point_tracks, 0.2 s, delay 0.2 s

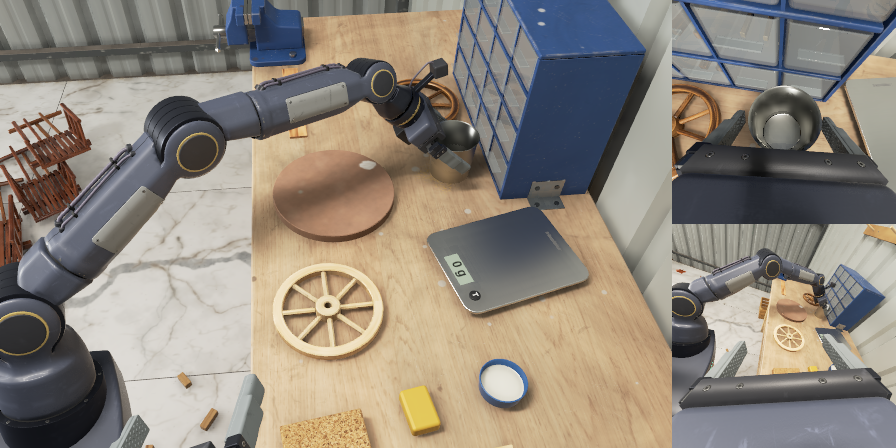R -124 163 520, 7 -43 90, 90 -37 -25, 110. L 212 -145 1098, 71 38 59, 16 73 -66, 110. Camera 789, -1 -67 -75
0: (140.8, 536.4, 0.412)
1: (130.0, 433.4, 0.536)
2: (256.2, 389.2, 0.504)
10: (409.3, 111.3, 1.027)
11: (461.8, 167.5, 1.055)
12: (441.2, 121.5, 1.141)

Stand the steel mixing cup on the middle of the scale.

0: (140.1, 536.5, 0.412)
1: (129.5, 433.4, 0.536)
2: (255.5, 389.2, 0.504)
10: (416.8, 117.3, 1.039)
11: (465.5, 165.6, 1.080)
12: (450.7, 132.6, 1.141)
